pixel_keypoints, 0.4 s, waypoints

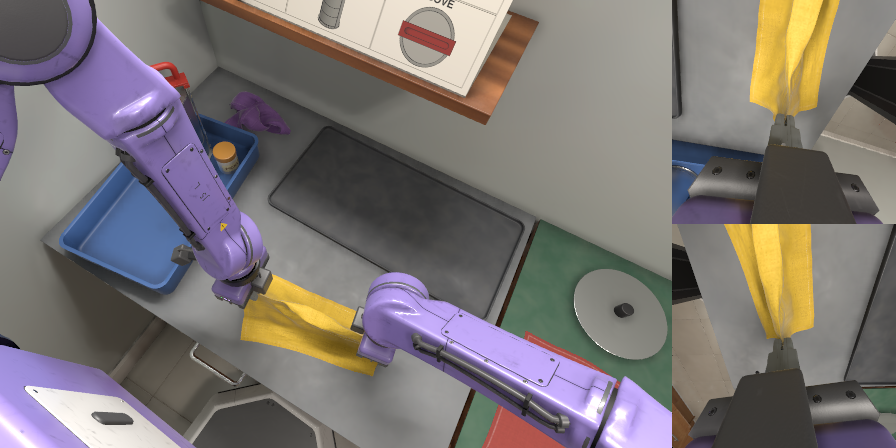R 66 201 682, -5 45 89, 36 -83 43, 2. L -153 121 712, -4 45 89, -35 83 -43, 2. Base. Camera 798, 4 -45 -89

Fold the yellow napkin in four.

R547642408533675425537660422 L391540424403587437407574434 B500500500
